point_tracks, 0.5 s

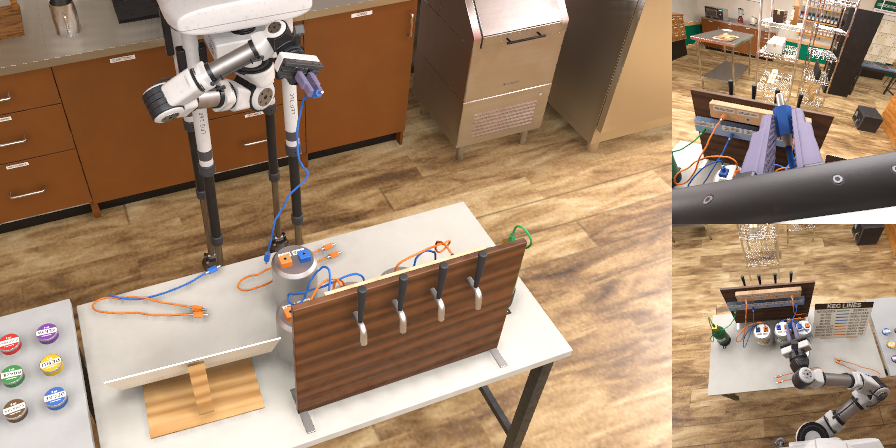R -53 -324 1768, 42 74 -53, -81 4 -59, 17. Base. Camera 2450, 1 -71 -71
0: (293.8, 59.7, 1.831)
1: (319.4, 90.7, 1.779)
2: (306.7, 89.7, 1.757)
base: (0.000, 0.000, 0.000)

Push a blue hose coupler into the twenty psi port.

0: (346.0, 59.9, 1.859)
1: (382.3, 81.7, 1.812)
2: (376.5, 86.4, 1.806)
